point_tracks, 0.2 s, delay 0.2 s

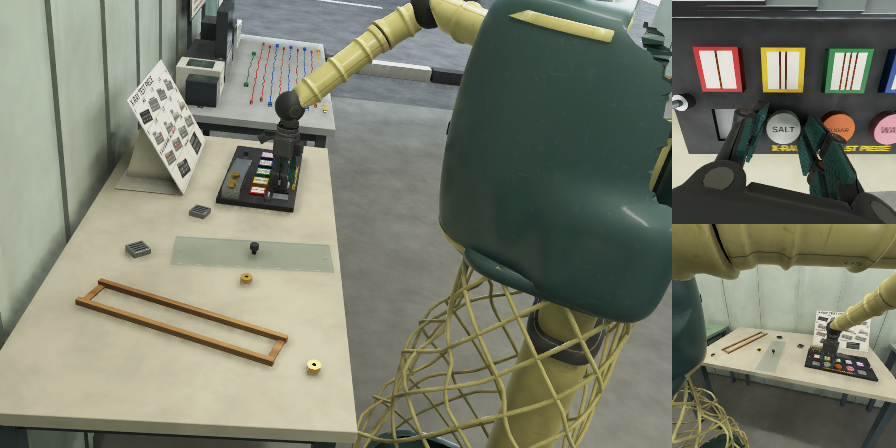R -159 -132 1852, -13 87 48, 29 -43 85, 50. Base. Camera 835, 13 -87 -48
0: (285.6, 142.0, 1.794)
1: (277.7, 183.5, 1.822)
2: (286.2, 174.8, 1.882)
base: (0.000, 0.000, 0.000)

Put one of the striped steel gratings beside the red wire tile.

0: (285.6, 135.6, 1.783)
1: (277.6, 177.5, 1.811)
2: (286.3, 169.0, 1.870)
